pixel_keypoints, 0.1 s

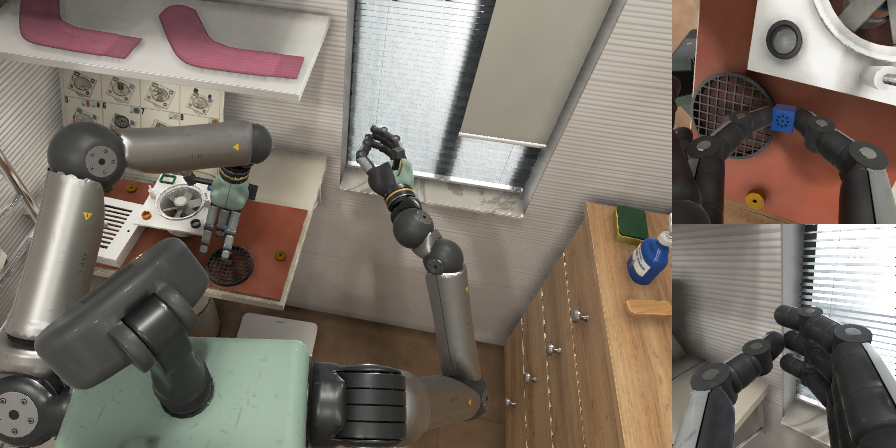R 80 -179 1072, -28 -81 52, 96 -25 14, 0, tips 0 -8 145, 23 2 146, 0 6 147, -23 2 146. L -252 6 1117, -30 72 63, 3 -65 76, 12, tips 0 16 145, 23 -84 142, 0 -14 146, -23 -85 142. Base. Camera 944, 2 -63 -77

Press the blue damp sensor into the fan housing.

R555437500t500503499i500500500m500497499r500500500 L396439469390495472387504480t500485494i500506503m500523490r500502501 B500500500
